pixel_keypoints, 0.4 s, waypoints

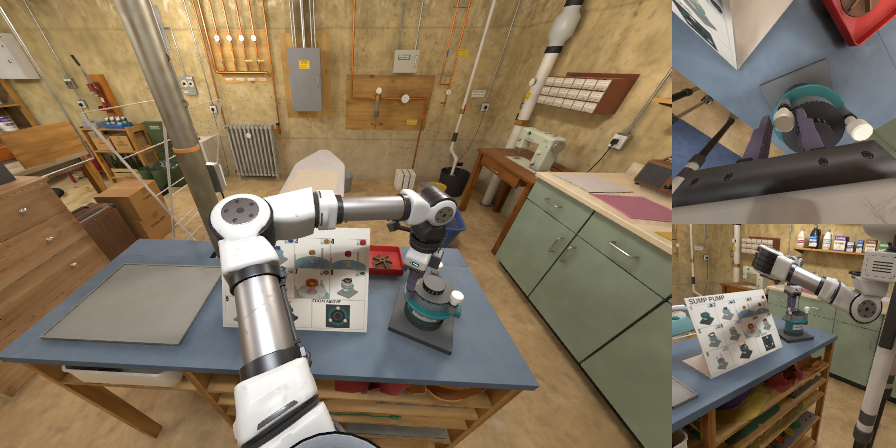R 202 147 584, 1 82 57, 55 -48 68, 35. Base. Camera 630, 0 -82 -57

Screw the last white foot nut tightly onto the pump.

R586530499577591506576575494 B500500500
